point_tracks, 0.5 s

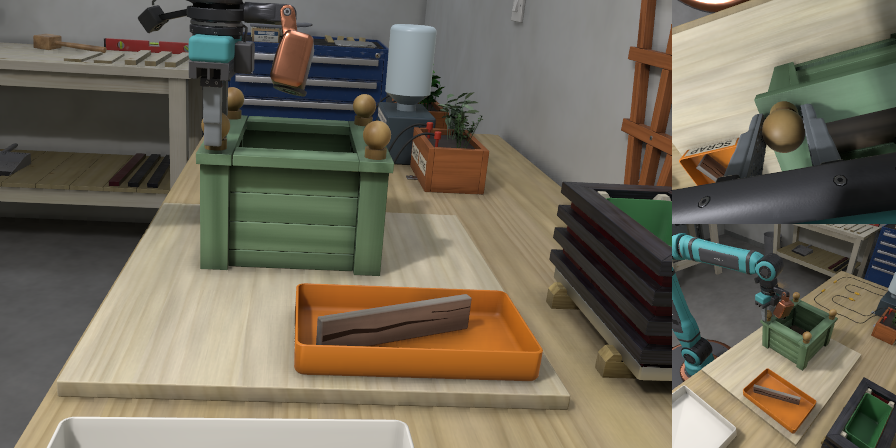R -152 -116 902, -6 94 33, 0 -33 95, 34. Camera 396, 6 -94 -33
0: (215.6, 33.5, 0.863)
1: (211.2, 135.9, 0.877)
2: (218.1, 127.2, 0.928)

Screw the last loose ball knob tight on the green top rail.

0: (215.5, 33.5, 0.864)
1: (207.0, 131.5, 0.900)
2: (223.0, 131.6, 0.905)
